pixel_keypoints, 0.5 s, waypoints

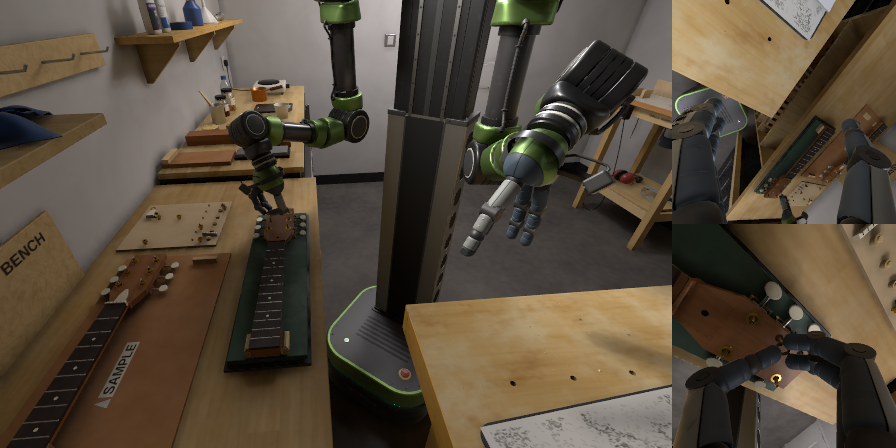R -188 -29 919, -13 75 64, -79 -47 39, 2, tips 0 -11 129, 12 8 131, -12 8 130. L 231 21 469, -22 89 40, -78 8 -62, 126, tips 0 75 145, 12 -74 147, -12 -74 147. Base. Camera 557, -2 -83 -56

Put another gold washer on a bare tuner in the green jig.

R432431502434486504430483500t500501500i500500500m500499499 L698399501 B500500500
